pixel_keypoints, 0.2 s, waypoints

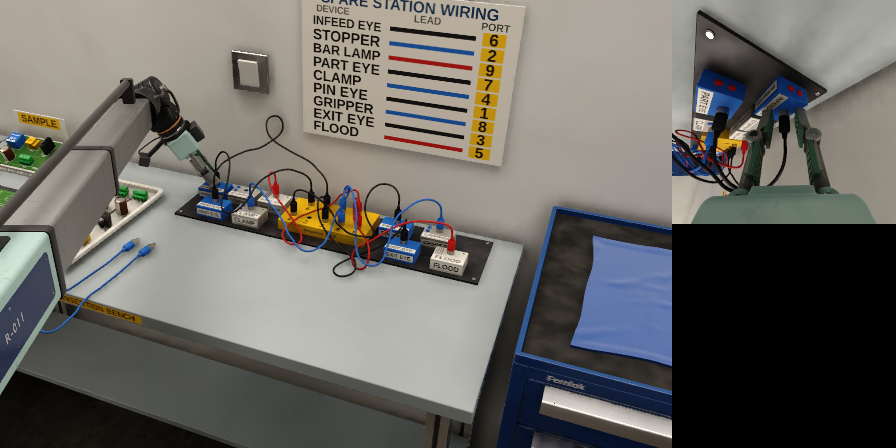R -282 -108 1523, 47 67 57, -28 -50 82, 28. Base. Camera 753, 1 -86 -52

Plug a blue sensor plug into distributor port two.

R330326470365395471363381472 B500500500
